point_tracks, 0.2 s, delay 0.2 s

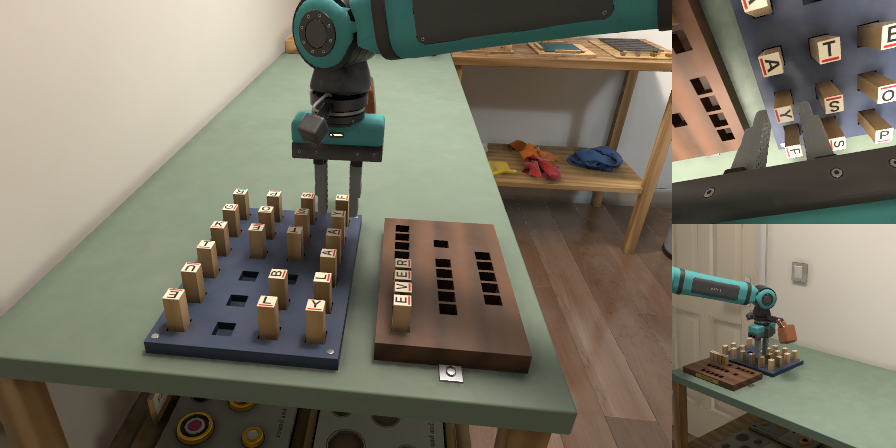R 3 -25 695, 0 88 48, -99 -6 10, 30. Camera 371, 1 -87 -49
0: (337.9, 116.7, 0.637)
1: (355.8, 205.3, 0.693)
2: (318.8, 203.2, 0.698)

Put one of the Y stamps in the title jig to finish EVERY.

0: (337.9, 132.0, 0.647)
1: (355.4, 218.2, 0.703)
2: (318.9, 215.8, 0.708)
